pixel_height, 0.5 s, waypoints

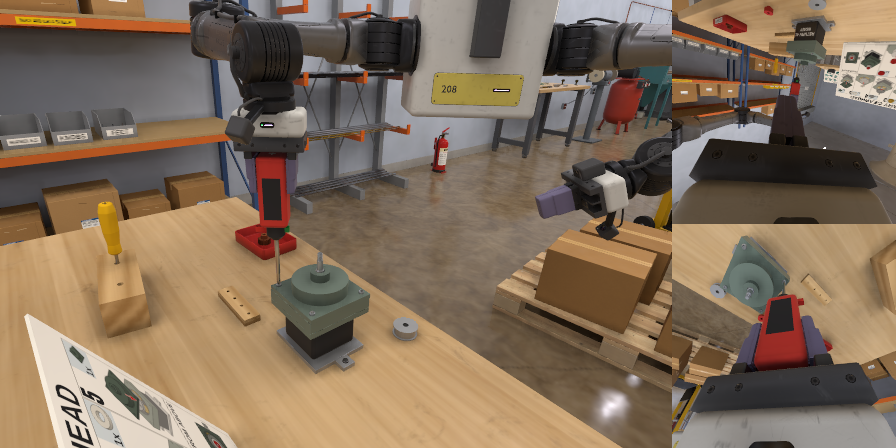R -87 181 556, 1 100 1, -100 1 2, 42. L 361 236 628, -91 42 4, -5 0 -100, 0. Base. Camera 467, 1 41 91, 100 -2 0

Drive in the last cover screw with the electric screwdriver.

R273181284499502501490 L545205230500500500501 B500500500
